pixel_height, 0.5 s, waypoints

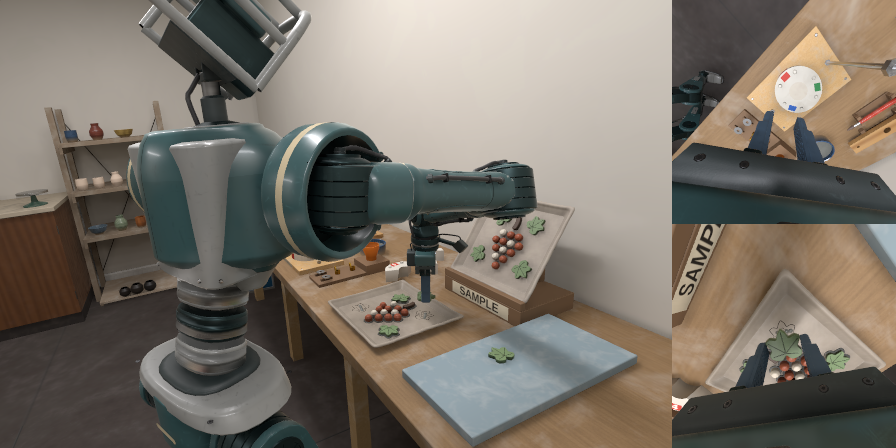R 191 458 918, -1 100 0, -23 0 -97, 45. L -160 306 1369, 1 100 0, 53 -1 85, 30. Base. Camera 528, -2 27 96, 100 8 0

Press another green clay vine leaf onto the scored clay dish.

R423300044501504500497 L297204222 B500500500
